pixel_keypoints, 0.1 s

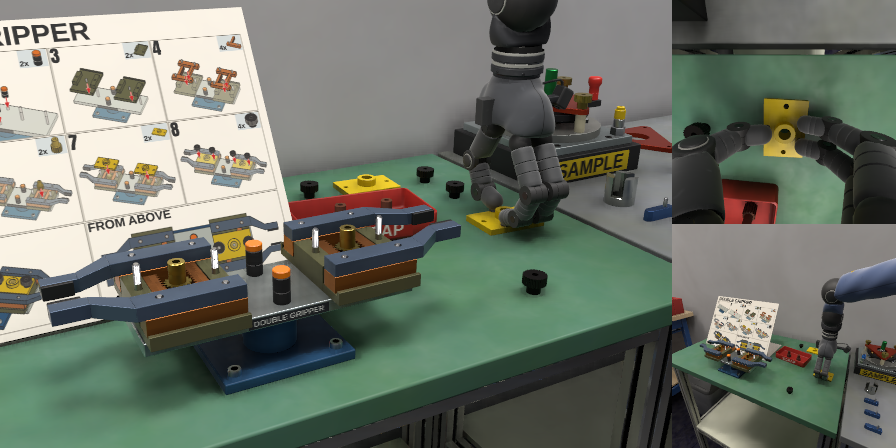R 212 -12 962, 1 92 38, 41 35 -84, 28, tips 0 -26 158, 15 24 160, -15 24 160. Camera 362, 0 -93 -38

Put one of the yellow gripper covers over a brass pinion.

R674346499657476497677493501t500504500i500495500m500495500
